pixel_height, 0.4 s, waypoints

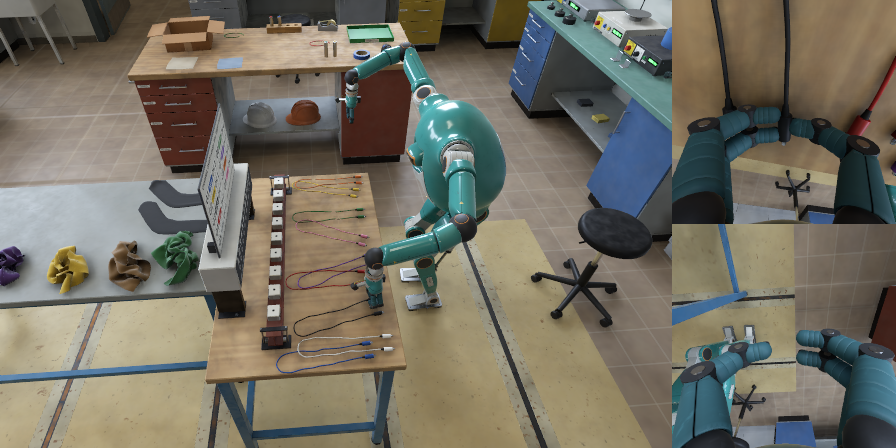R 65 1178 1958, -1 100 0, -6 0 100, 24, tips 0 -21 129, 12 20 130, -12 20 130. L 118 1291 908, 0 100 0, -28 0 96, 7, tips 0 13 128, 12 -11 129, -12 -11 129. Base. Camera 1300, -1 70 71, 100 1 0

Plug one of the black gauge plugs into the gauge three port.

R350119122500500500501t500500500 L346275125493515531493t500483489i500515492m500515492 B500500500
